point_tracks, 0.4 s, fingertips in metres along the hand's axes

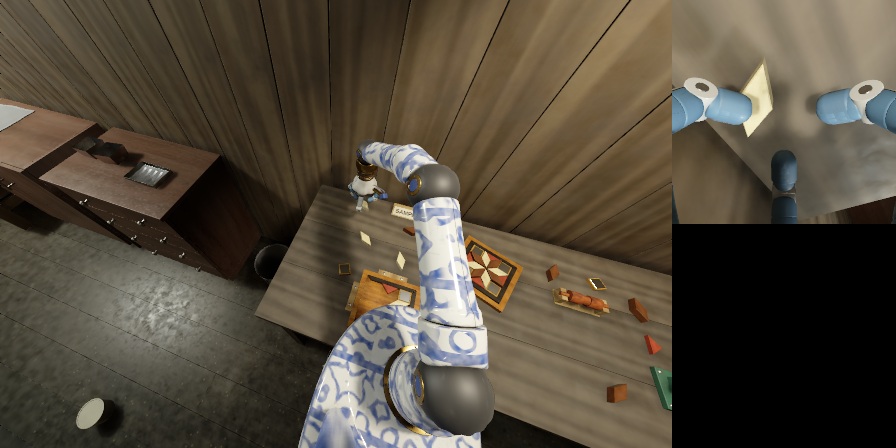R 104 -85 939, 1 56 83, -97 19 -12, 44, tips 0 -30 132, 26 15 133, -26 15 133. Base. Camera 1583, 0 -56 -83
0: (363.9, 180.6, 0.839)
1: (368.8, 200.3, 0.943)
2: (353.3, 203.2, 0.935)
3 thumb: (0.000, -0.030, 0.132)
4 index: (0.026, 0.015, 0.133)
5 middle: (-0.026, 0.015, 0.133)
base: (0.000, 0.000, 0.000)

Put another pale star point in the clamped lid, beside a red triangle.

0: (365.9, 178.2, 0.858)
1: (369.4, 196.0, 0.967)
2: (356.3, 202.2, 0.950)
4 index: (0.026, 0.015, 0.132)
